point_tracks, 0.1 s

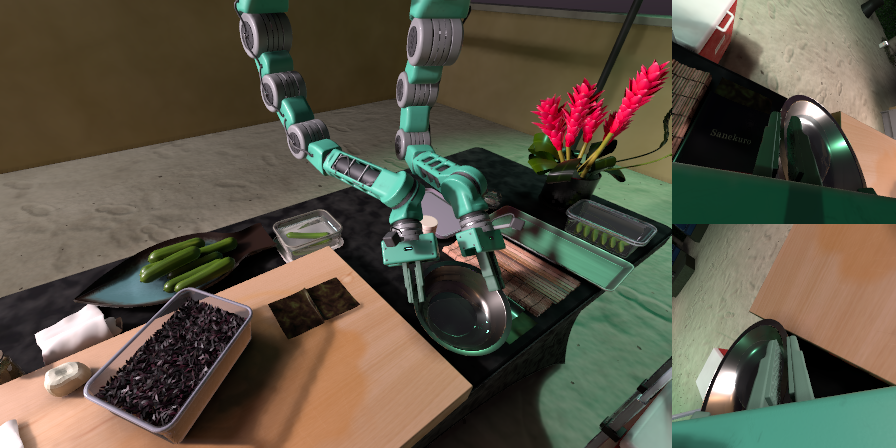R 167 165 689, 8 96 -26, -92 17 35, 10. L 344 145 718, 22 95 -24, -78 2 -63, 11. Base. Camera 1388, 1 -81 -59
0: (408.9, 246.2, 0.720)
1: (424.3, 303.4, 0.684)
2: (409.6, 304.6, 0.694)
10: (479.2, 237.2, 0.746)
11: (493.7, 292.5, 0.708)
12: (500.6, 290.4, 0.727)
base: (0.000, 0.000, 0.000)

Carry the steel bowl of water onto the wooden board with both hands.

0: (403.6, 237.9, 0.691)
1: (416.8, 297.4, 0.655)
2: (406.5, 298.4, 0.662)
10: (475.5, 229.4, 0.718)
11: (491.5, 286.2, 0.682)
12: (496.5, 284.9, 0.694)
